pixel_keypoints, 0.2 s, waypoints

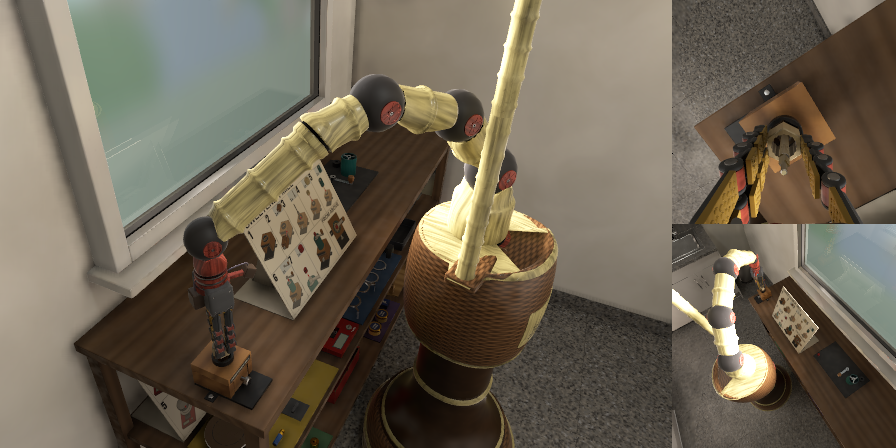R -252 254 1131, -3 82 57, -58 -48 66, 35. Base. Camera 1823, 4 -81 -58

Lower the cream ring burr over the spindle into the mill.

R380615505390685508380665502 B500500500
